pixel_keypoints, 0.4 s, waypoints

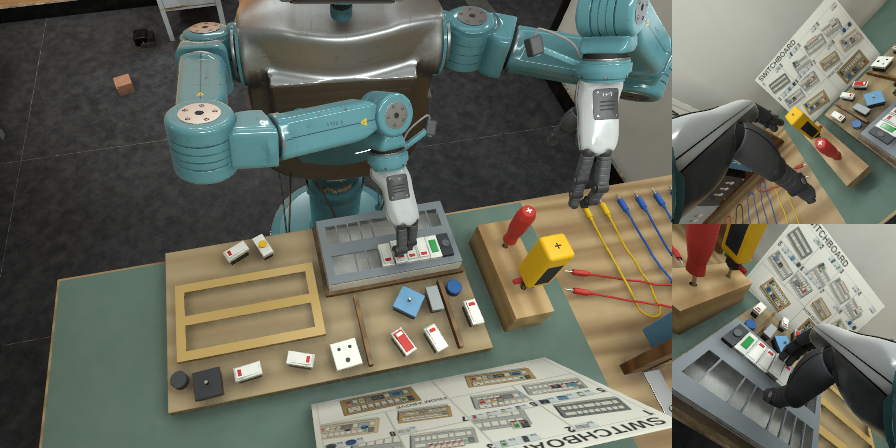R 111 13 865, 0 52 85, 19 84 -51, 50, tips 15 14 124, 21 79 125, 5 79 125. L 346 -83 723, 0 52 86, -9 -85 51, 96, tips 15 12 123, 21 -106 124, 4 -106 125. Camera 854, 0 -52 -86

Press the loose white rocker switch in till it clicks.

R567459522554488521564540519t500500500i500500500m500500500 L764332499
